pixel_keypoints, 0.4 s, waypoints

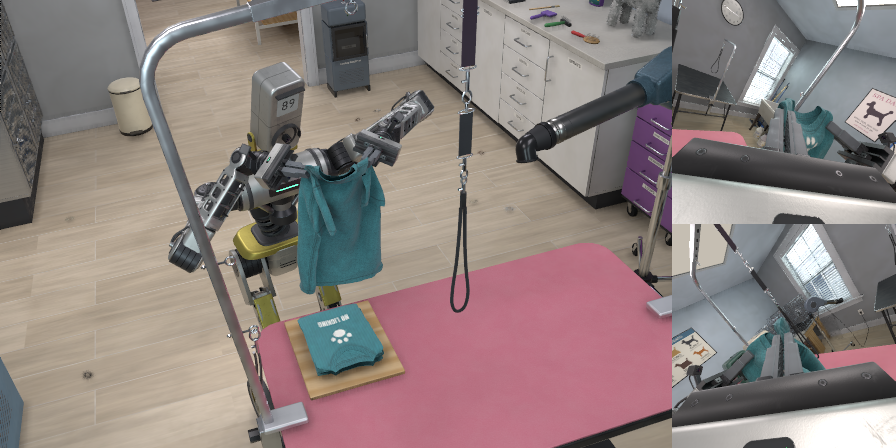R -73 -125 1591, 78 17 -60, -47 80 -37, 4. L 74 -152 1620, -33 44 -83, -91 -39 15, 4. Base. Camera 2189, -8 -82 -57

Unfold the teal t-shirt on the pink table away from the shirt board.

R433411500470417499467424501 L543380500524402500535409500 B500500494
